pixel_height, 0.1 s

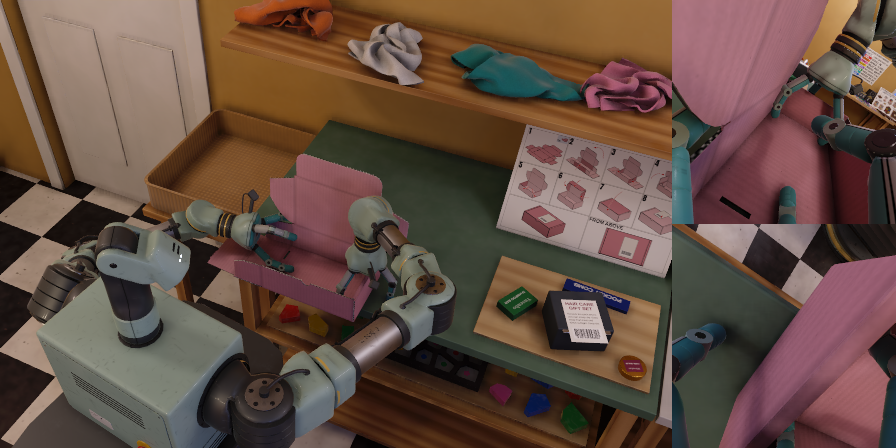R 82 1218 1054, -2 100 1, -93 -3 36, 112, tips 0 -64 147, 58 34 146, -52 32 147. L -86 1166 1157, 97 7 -23, -6 -86 -51, 92, tips 0 36 147, 53 -18 146, -62 -31 149. Base. Camera 1237, 1 69 72, 100 -2 0

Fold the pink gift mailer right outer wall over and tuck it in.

R362290006499501500501t500500500i497498501m493499499 L292244057499501500509t500500500i494500501m488480493 B500500500
